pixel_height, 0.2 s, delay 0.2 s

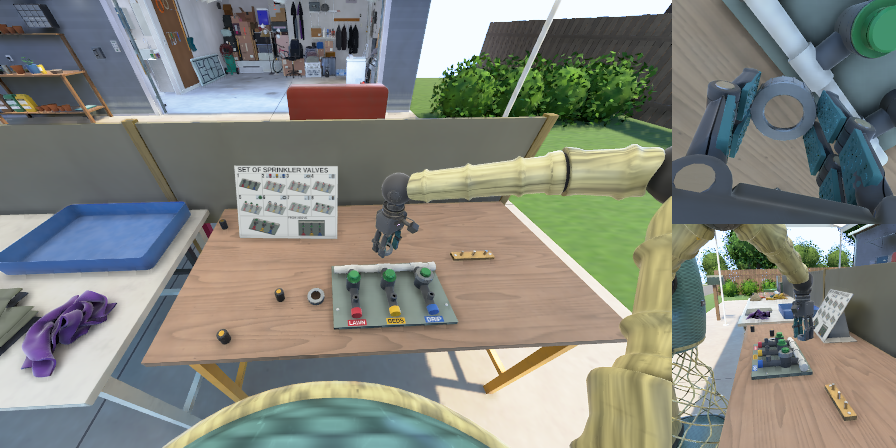R 170 561 533, 0 100 2, -81 1 -59, 51. Base. Head 0 41. Camera 666, 0 65 76, 100 0 0

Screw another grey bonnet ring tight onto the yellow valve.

R393260127498477500494 B500500500
